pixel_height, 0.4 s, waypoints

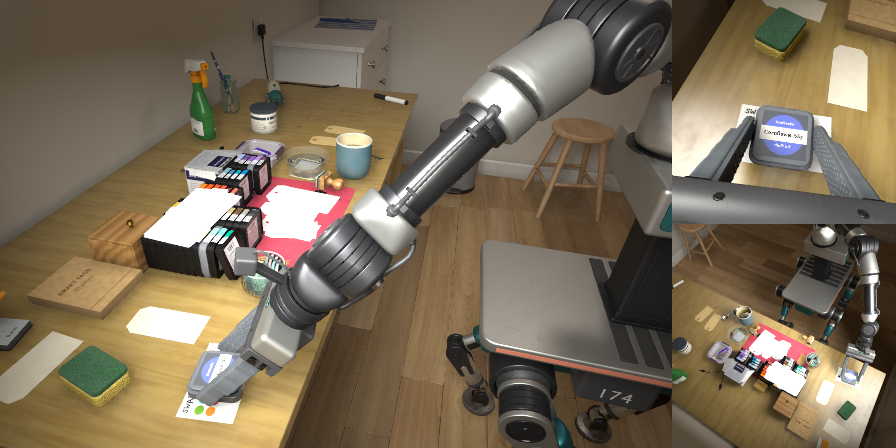R -150 517 423, -63 78 7, 11 0 99, 74. Camera 542, 1 55 84, 100 -2 0

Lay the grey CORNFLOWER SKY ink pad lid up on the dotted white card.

R218370017500501500490
